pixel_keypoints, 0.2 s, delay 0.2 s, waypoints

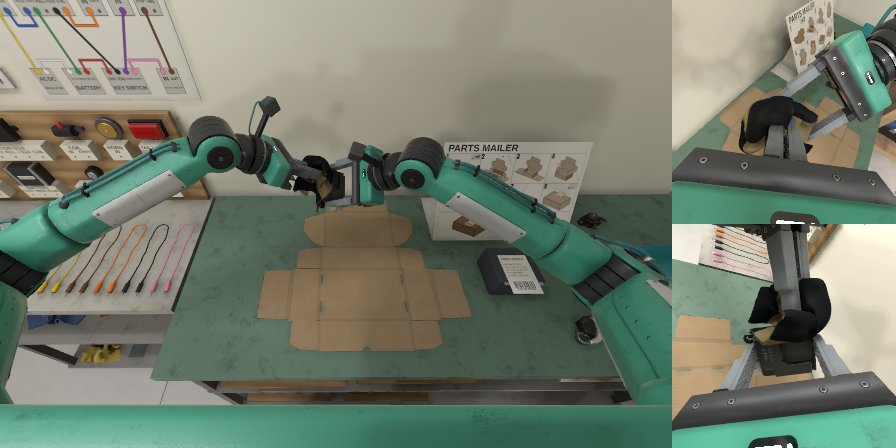R -6 -85 636, -72 8 69, 0 -99 11, 72. L -48 -110 610, 72 9 69, 47 67 -57, 3. Base. Head 0 50. Camera 739, 0 -64 -77

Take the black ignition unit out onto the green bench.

R540425499496469500497415498 L382381383445411402443404398 B500500500
